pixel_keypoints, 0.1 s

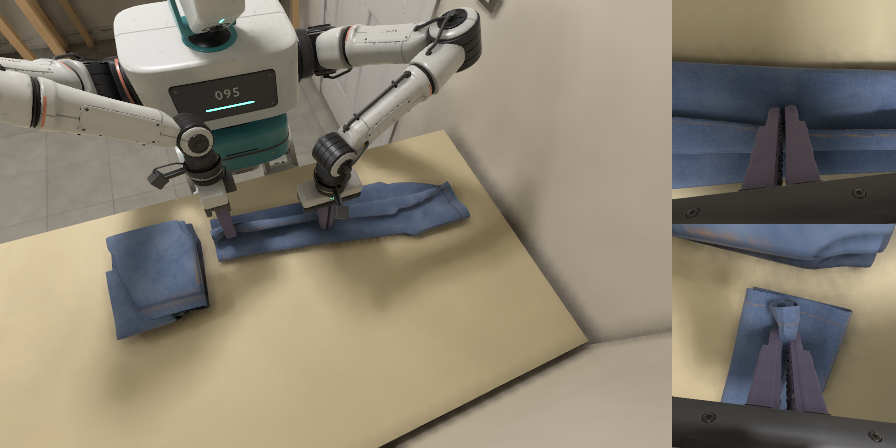R -250 14 760, 1 65 76, -38 -70 61, 6. L -26 -5 804, -9 46 89, -92 29 -24, 5. Base. Camera 1521, 9 -46 -89

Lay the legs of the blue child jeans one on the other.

R379452500395515497393500503 L492450508486490508492488505 B500500500
